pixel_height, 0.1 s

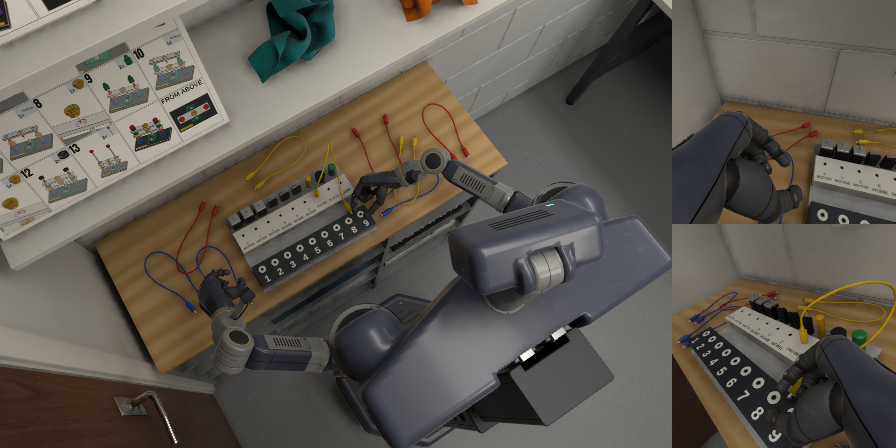R 75 1363 503, -39 64 -66, -86 0 50, 8, tips 15 30 124, 16 64 126, 6 43 74, -10 40 66, -21 39 60. L -229 1232 290, 28 78 56, 87 4 -48, 12, tips 15 -28 124, 15 -66 125, 6 -44 74, -10 -41 66, -21 -39 59. Base. Camera 1444, 1 95 32, 100 -1 0

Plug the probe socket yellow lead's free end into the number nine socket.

R360209082500500500503t500498500i499502500m500500500r500500500l500500500 L232276212500500500499t500500500i500500500m500500500l499500499 B500500500
